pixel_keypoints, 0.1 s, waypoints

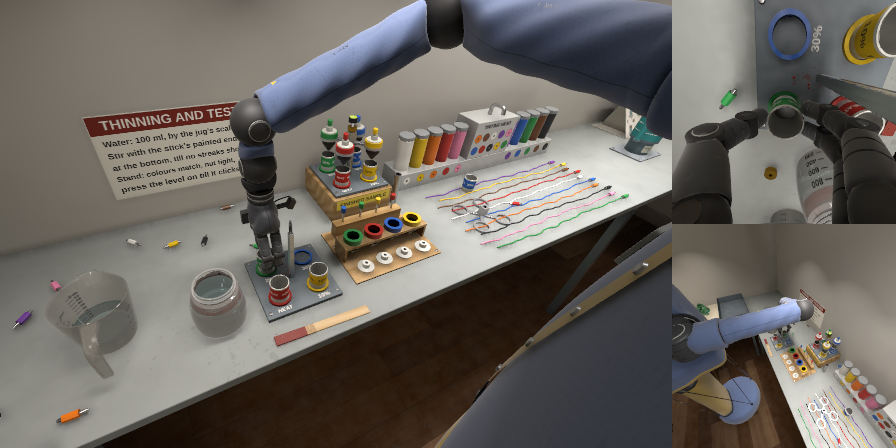R -183 78 873, -7 76 64, 46 59 -66, 42, tips 0 -33 177, 15 31 178, -15 33 178. Base. Camera 695, 7 -77 -63

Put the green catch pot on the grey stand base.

R425469467424513474433540464t500493500i500507500m500506500 B500500500
